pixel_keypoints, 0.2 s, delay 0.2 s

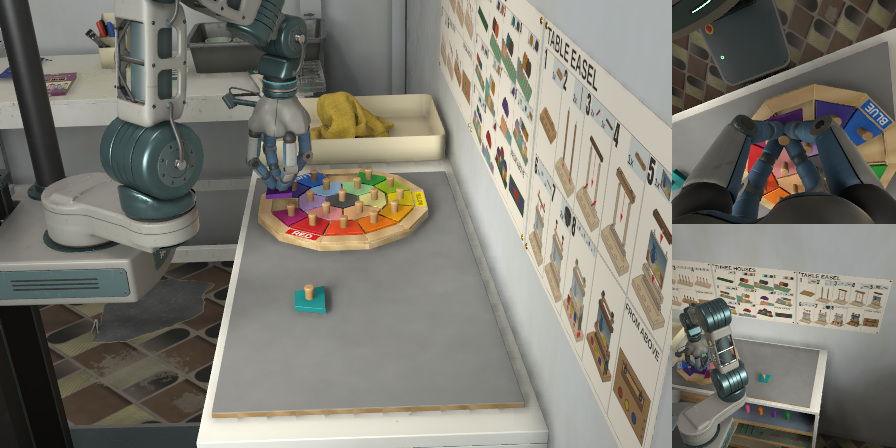R -102 -81 1401, -4 89 46, 90 -17 40, 7, tips 0 -13 157, 13 0 157, 0 14 157, -13 0 157. Base. Camera 655, -3 -89 -46

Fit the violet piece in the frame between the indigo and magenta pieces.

R446353522441445524451443521t500513493i480500488m500481489r520500488 B500500500
